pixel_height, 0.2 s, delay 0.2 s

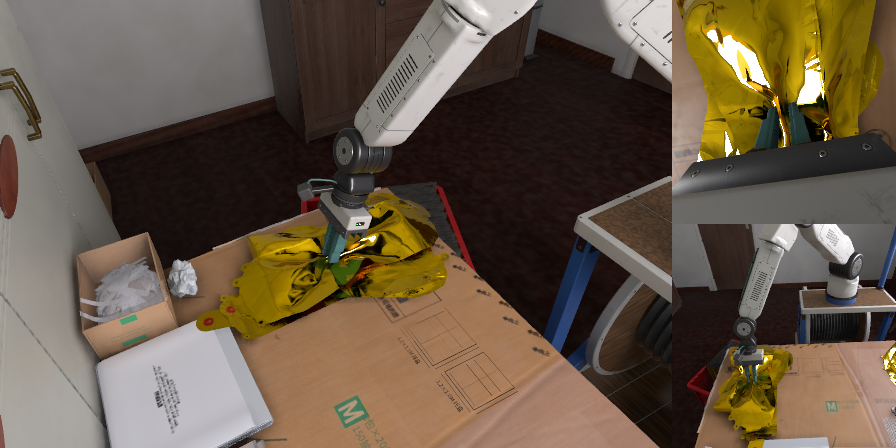R -56 672 691, -32 93 -16, -47 0 89, 15. Camera 688, -4 65 76, 100 7 0

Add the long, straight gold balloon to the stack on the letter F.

R330253014500500500525
